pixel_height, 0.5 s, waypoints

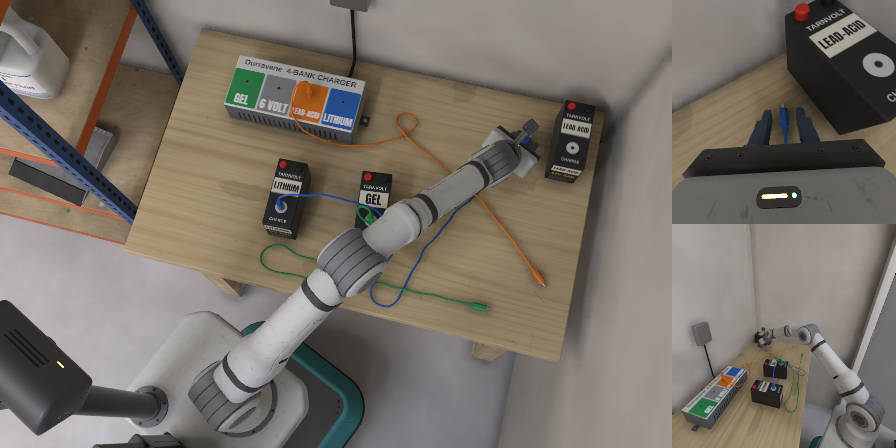R 336 1505 618, 48 70 52, 73 0 -68, 34. Base. Camera 1538, -5 96 28, 100 6 0

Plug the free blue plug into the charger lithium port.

R522145010 B500500500
